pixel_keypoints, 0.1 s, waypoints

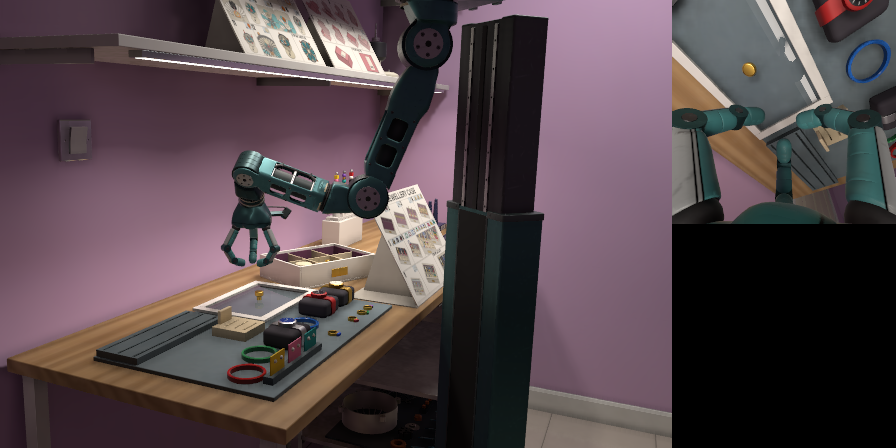R -198 98 1534, -2 99 15, 5 16 -99, 37, tips 0 -32 139, 21 12 137, -21 12 136. Base. Camera 489, 2 -98 -17

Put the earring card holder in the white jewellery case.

R401493454402569451398575455t500509497i499499500m502498500 B500500501
